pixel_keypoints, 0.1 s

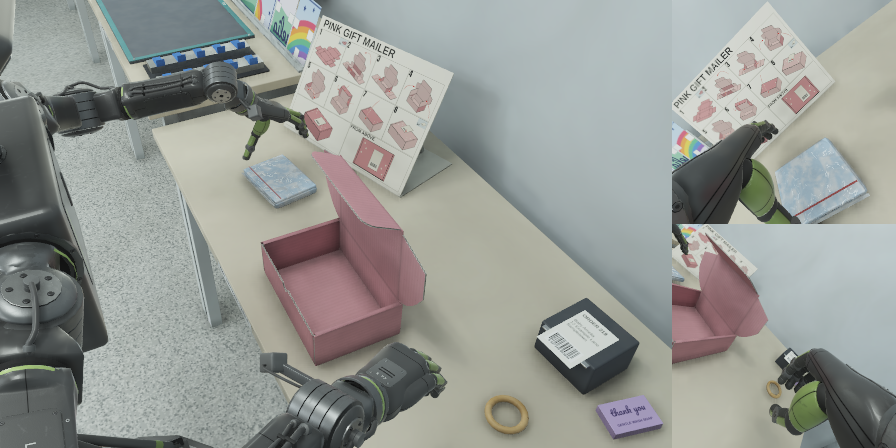R 82 224 842, 22 55 81, 61 -72 33, 29, tips 15 25 124, 21 69 125, 4 69 125, -13 70 121, -28 71 109. L -135 -174 1443, 1 73 68, -82 40 -41, 96, tips 15 29 113, 21 -122 113, 4 -122 115, -13 -123 111, -29 -119 91. Base. Camera 1733, -1 -75 -66

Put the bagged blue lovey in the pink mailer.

R547698500551771501570729499t500500500l500500500 L438335514t500501499i500498499m500498499r500500500l500498498 B500500500
